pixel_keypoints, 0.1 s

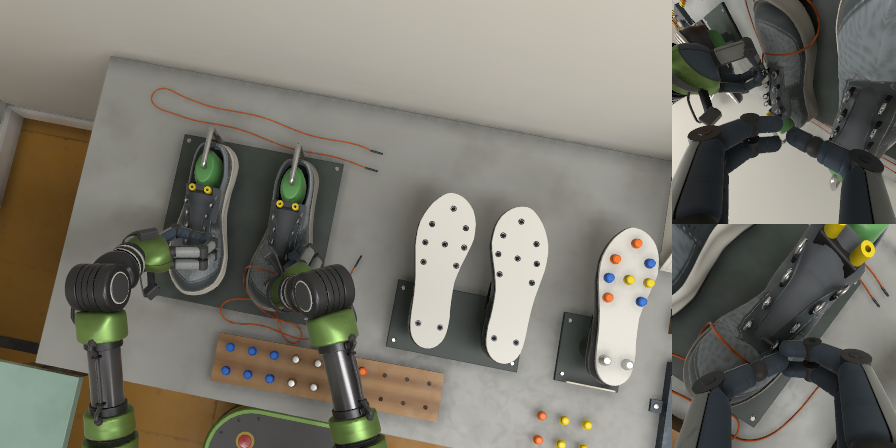R -76 67 1385, 0 -34 94, 80 -56 -20, 0, tips 0 -5 128, 12 4 130, -12 4 130. L -216 28 1315, 82 -17 54, -56 -42 71, 3, tips 0 11 130, 12 -10 131, -12 -9 131. Base. Camera 1452, -1 -13 -99

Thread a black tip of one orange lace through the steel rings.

R454590498453557499461548499t500502499i500498498m500498499 L311542500372517501380527499t500500500i500500500m500500500 B500500500
